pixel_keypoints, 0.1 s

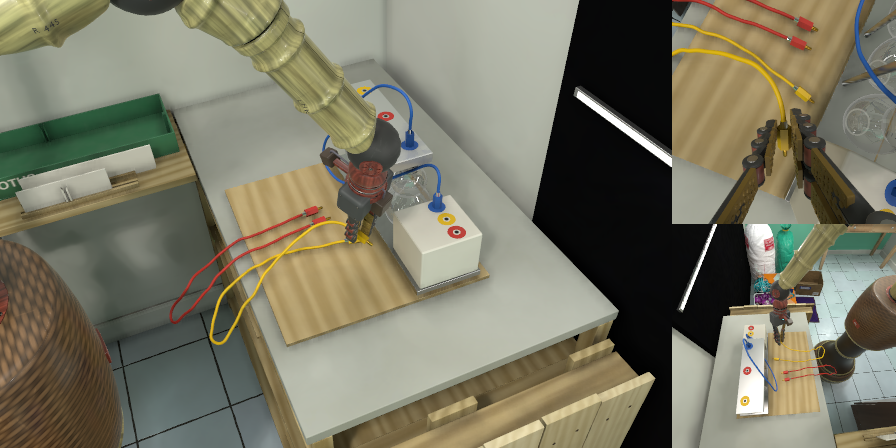R 39 11 1179, -6 46 89, 62 -68 39, 16. Camera 1773, -6 -73 -68

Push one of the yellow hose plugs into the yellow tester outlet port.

R538460472527494486536486478
